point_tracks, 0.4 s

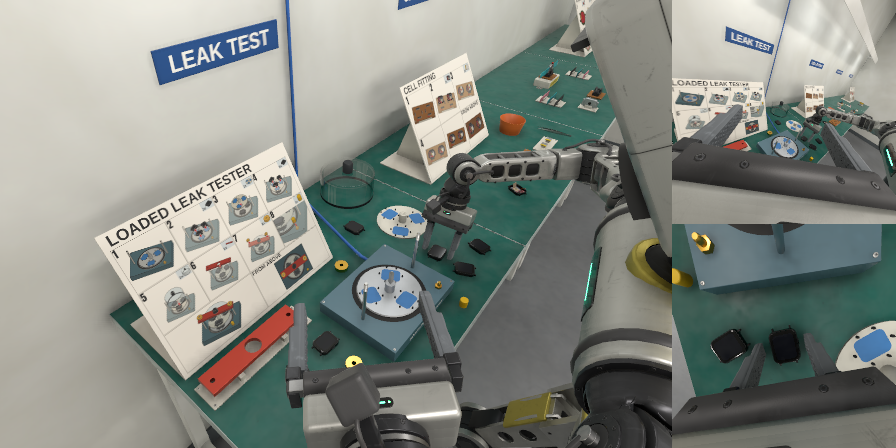R 252 61 1011, -16 88 45, -83 -36 43, 55. L 26 85 393, -6 -58 81, 100 -10 1, 110. Base. Camera 708, 1 -77 -64
0: (451.0, 203.9, 0.957)
1: (451.7, 253.9, 0.995)
2: (423.3, 242.1, 1.027)
10: (382.4, 438.1, 0.296)
11: (430.0, 305.2, 0.394)
12: (295.1, 318.7, 0.393)
base: (0.000, 0.000, 0.000)

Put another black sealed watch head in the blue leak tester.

0: (451.3, 204.7, 0.958)
1: (442.2, 250.6, 1.006)
2: (432.2, 246.3, 1.017)
